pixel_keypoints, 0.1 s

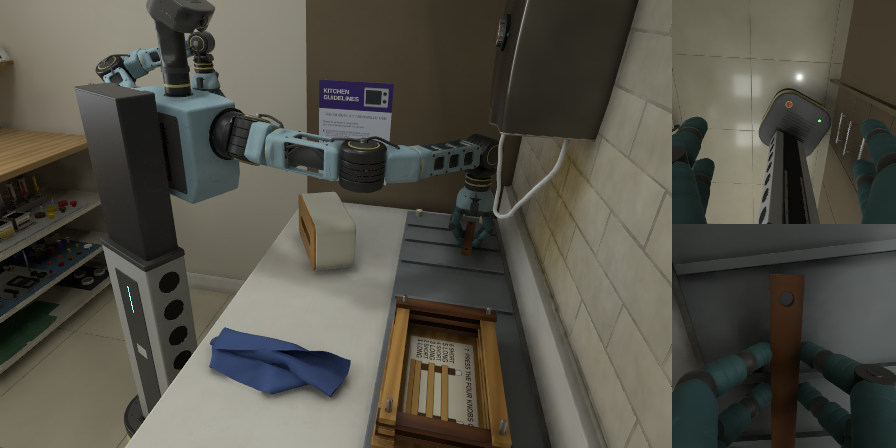R 328 34 1096, -1 90 44, -95 -14 27, 16, tips 18 -15 130, 19 17 131, -19 16 131, -19 -16 130. L -422 -363 1474, -3 90 44, 98 10 -14, 112, tips 19 66 131, 19 -66 131, -19 -66 131, -19 66 131. Base. Camera 563, 2 -89 -45

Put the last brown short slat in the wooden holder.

R627450443624523447615519445t500512495i500478491m500481492r500518492 L369279500 B500500500
